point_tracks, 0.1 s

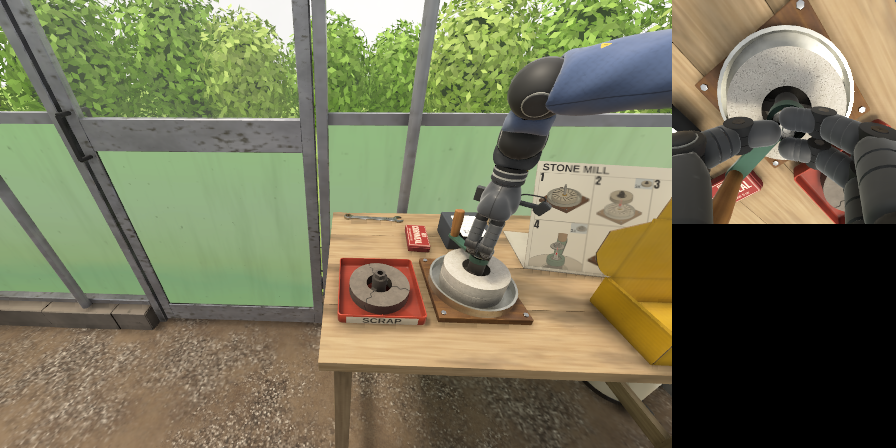R 344 64 647, 0 85 53, -68 39 -62, 0, tips 0 -14 158, 15 5 158, -15 6 158. Base. Head 7 32. Camera 1331, 0 -84 -54
0: (496.8, 205.5, 0.583)
1: (482.4, 248.3, 0.654)
2: (479.4, 252.2, 0.641)
3: (0.000, -0.014, 0.158)
4: (0.015, 0.005, 0.158)
5: (-0.015, 0.006, 0.158)
base: (0.000, 0.000, 0.000)
head: (0.120, 0.566)

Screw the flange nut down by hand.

0: (497.5, 206.2, 0.582)
1: (484.9, 250.0, 0.649)
2: (478.6, 252.0, 0.643)
3: (0.000, -0.009, 0.155)
4: (0.015, 0.004, 0.157)
5: (-0.015, 0.004, 0.157)
